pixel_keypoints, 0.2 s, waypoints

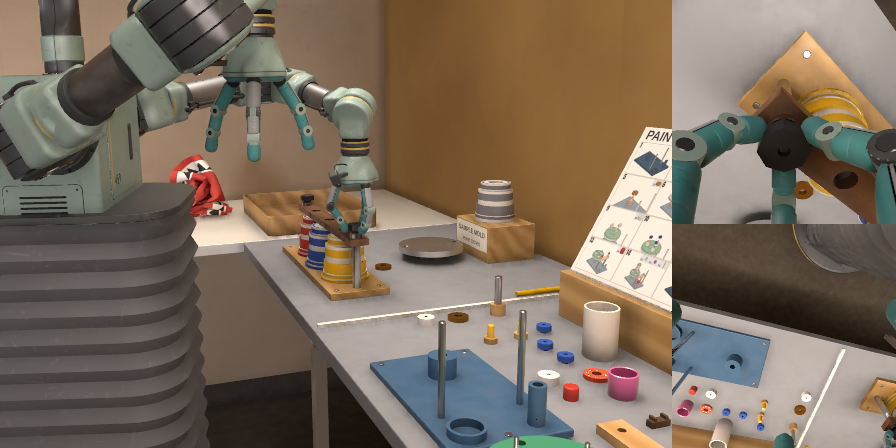R -111 -112 1023, 2 98 21, -4 -21 98, 142, tips 0 -82 147, 71 41 147, -71 41 147. L 42 3 1507, 2 98 21, -100 2 -2, 29, tips 0 22 146, 19 -11 147, -20 -11 146. Base. Camera 473, -2 -98 -21

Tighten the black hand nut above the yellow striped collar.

R418253500418391500425373500i500500500 L518416500510501499527500500t500501500i501500500m499500500 B500500500
